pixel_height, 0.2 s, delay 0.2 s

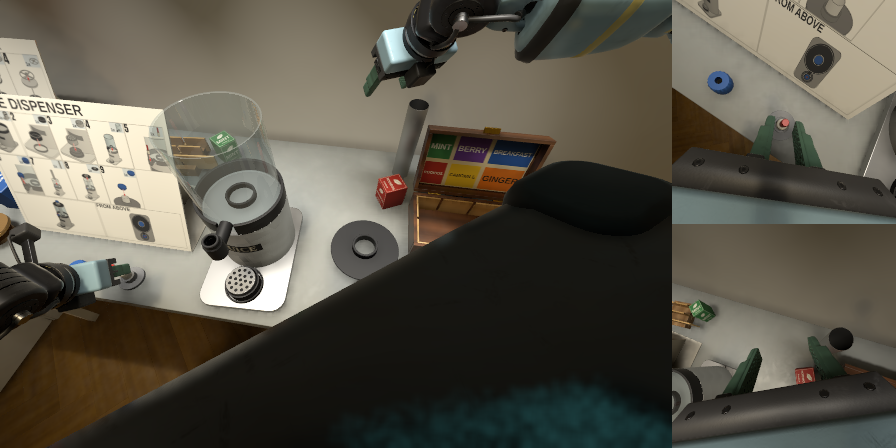R 95 264 486, -23 81 54, 93 1 38, 65. L -440 487 210, -13 84 53, 97 0 24, 26. Base. Camera 544, 0 83 55, 100 0 0

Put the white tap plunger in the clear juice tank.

L114271056500500500474 B500500500
